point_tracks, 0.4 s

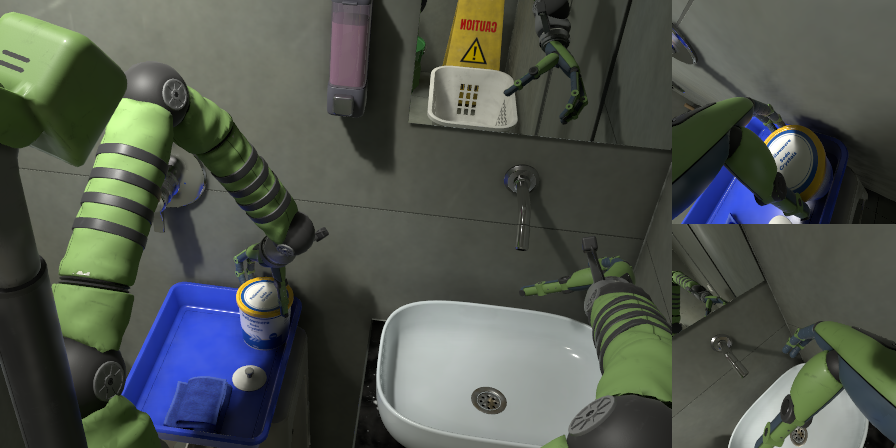R 345 85 1188, -40 7 91, 89 -22 41, 118, tips 15 -28 141, 23 110 144, 6 110 144. L -140 145 1579, -2 81 58, 65 46 -60, 111, tips 15 17 144, 24 -108 144, 5 -109 144. Camera 1877, 4 -80 -59
0: (619.6, 278.8, 1.078)
1: (526.0, 290.4, 1.159)
2: (595.8, 267.9, 1.216)
3: (0.015, -0.028, 0.141)
4: (0.023, 0.110, 0.144)
5: (0.006, 0.110, 0.144)
10: (264.4, 247.5, 1.509)
11: (285.9, 311.4, 1.540)
12: (247.2, 278.4, 1.619)
13: (0.015, 0.017, 0.144)
14: (0.024, -0.108, 0.144)
15: (0.005, -0.109, 0.144)

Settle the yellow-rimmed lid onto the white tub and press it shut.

0: (619.3, 278.6, 1.078)
1: (525.7, 290.2, 1.159)
2: (595.5, 267.7, 1.215)
10: (263.2, 246.7, 1.509)
11: (282.4, 308.7, 1.543)
12: (248.2, 279.4, 1.614)
13: (0.015, 0.009, 0.146)
14: (0.023, -0.103, 0.145)
15: (0.006, -0.107, 0.145)
